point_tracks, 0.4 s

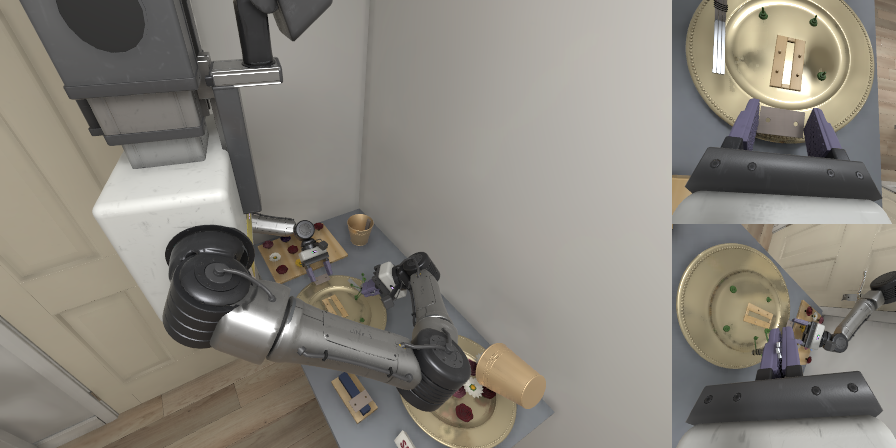R 92 188 931, -76 39 52, -60 -72 -34, 2. L -54 186 1178, 37 93 -9, -88 31 -36, 57. Base. Camera 975, 0 -75 -66
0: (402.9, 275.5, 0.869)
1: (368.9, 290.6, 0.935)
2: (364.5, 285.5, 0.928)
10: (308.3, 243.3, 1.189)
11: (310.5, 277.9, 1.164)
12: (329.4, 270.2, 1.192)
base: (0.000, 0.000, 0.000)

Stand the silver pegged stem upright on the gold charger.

0: (397.6, 283.4, 0.864)
1: (358.8, 293.8, 0.919)
2: (356.3, 287.8, 0.914)
10: (308.3, 243.3, 1.189)
11: (311.9, 277.3, 1.166)
12: (328.1, 270.7, 1.190)
